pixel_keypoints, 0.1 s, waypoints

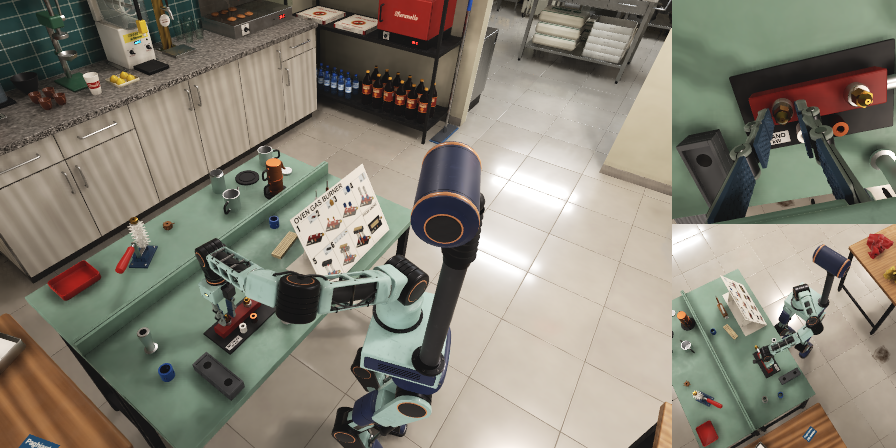R -346 289 1363, -2 74 67, 56 -54 62, 29. Base. Camera 1199, 1 -75 -66

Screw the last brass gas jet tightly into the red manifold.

R384598500384645497396625502 B500500500
